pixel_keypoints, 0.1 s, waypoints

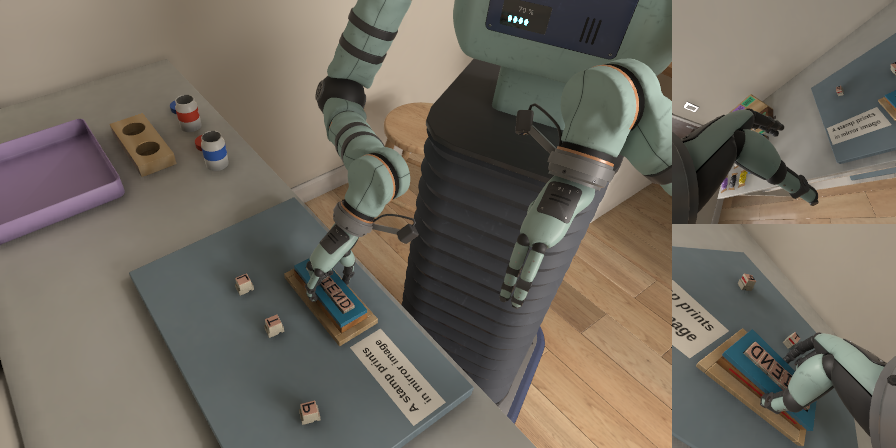R -9 103 843, 2 71 71, -84 39 -38, 32, tips 12 9 104, 12 70 105, 6 38 52. L 221 50 614, 1 70 72, 53 -61 59, 81, tips 13 10 103, 18 -89 104, 3 -90 105. Base. Camera 735, 0 -70 -71

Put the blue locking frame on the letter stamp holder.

R492517500508582501479605499t501496500i500504500m500500502 L716448501700522500673605500 B500500500
